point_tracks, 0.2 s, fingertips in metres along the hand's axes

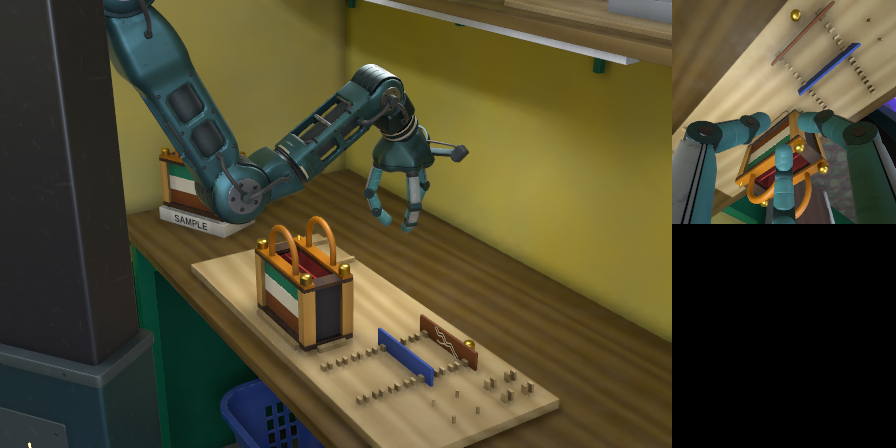R 109 -10 1471, 0 92 40, -67 30 -68, 31, tips 0 -24 153, 21 12 152, -21 12 153. Base. Camera 813, -1 -92 -39
0: (402.4, 148.3, 1.423)
1: (409.7, 212.4, 1.488)
2: (390.6, 221.4, 1.454)
3 thumb: (0.000, -0.024, 0.153)
4 index: (0.021, 0.012, 0.152)
5 middle: (-0.021, 0.012, 0.153)
base: (0.000, 0.000, 0.000)

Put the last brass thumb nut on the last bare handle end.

0: (429.1, 163.0, 1.415)
1: (437.2, 227.3, 1.478)
2: (415.9, 235.7, 1.447)
5 middle: (-0.020, 0.012, 0.153)
